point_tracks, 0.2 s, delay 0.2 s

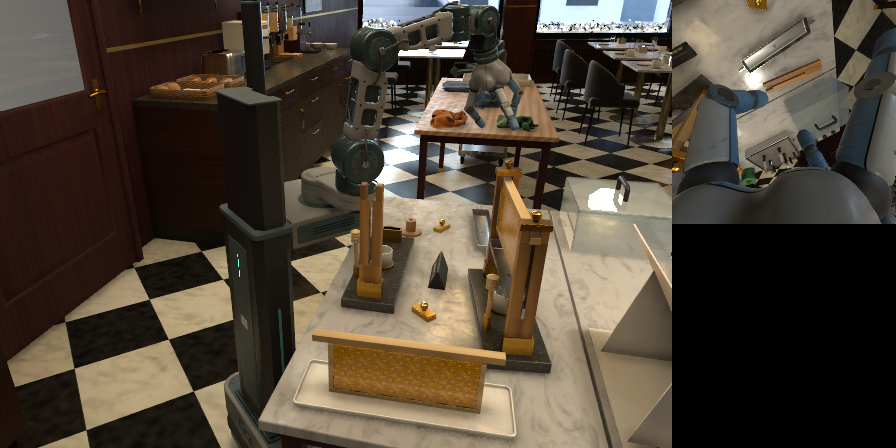R 436 -292 1438, 30 81 50, 94 -33 -5, 64, tips 0 -41 158, 124 0 138, 0 41 157, -124 0 138. Base. Camera 712, -1 -91 -41
0: (488.4, 73.5, 1.378)
1: (480.7, 120.8, 1.440)
2: (510.2, 110.5, 1.436)
3: (0.000, -0.041, 0.158)
4: (0.124, 0.000, 0.138)
5: (0.000, 0.041, 0.157)
6: (-0.124, 0.000, 0.138)
base: (0.000, 0.000, 0.000)

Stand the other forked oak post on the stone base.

0: (488.3, 73.4, 1.376)
1: (480.7, 120.7, 1.438)
2: (510.2, 110.4, 1.434)
5: (0.000, 0.041, 0.158)
base: (0.017, 0.000, 0.044)
